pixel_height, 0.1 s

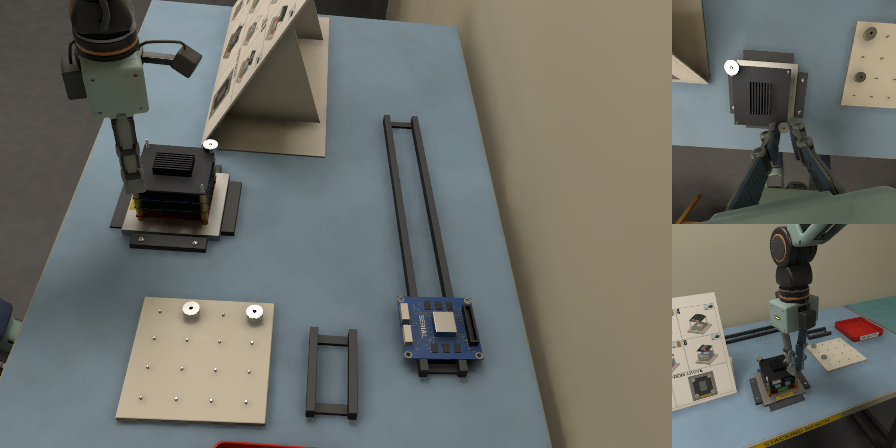R -205 576 604, 0 100 0, 32 0 -95, 17. Base. Camera 675, 7 73 68, 100 -9 0

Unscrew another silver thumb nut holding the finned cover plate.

R131170099500447500494 B500500500
